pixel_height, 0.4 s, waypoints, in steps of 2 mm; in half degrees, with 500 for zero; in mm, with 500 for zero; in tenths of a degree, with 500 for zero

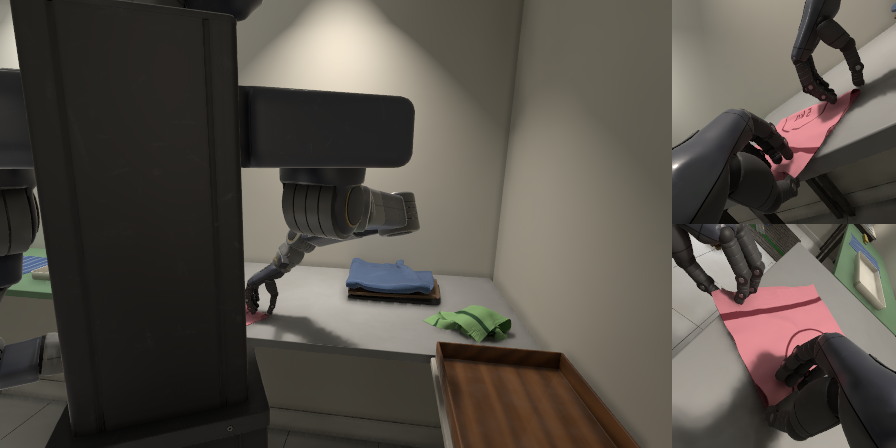R -201 456 982, 0 100 -1, -99 0 11, 30, tips 15 24 125, 21 69 125, 4 69 125, -13 70 122, -28 73 109. L -304 470 869, -6 80 60, 9 60 -79, 19, tips 16 -33 123, 21 -64 125, 4 -68 125, -13 -65 121, -28 -67 109. Base. Camera 1259, 0 21 98, 100 -2 0

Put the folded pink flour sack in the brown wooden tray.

R261308402500500500499t500500500i500500500m500500500r500501500l500500500 L211332394500500500501t500502502i500500501m500499500r500504500l500504500 B500500500
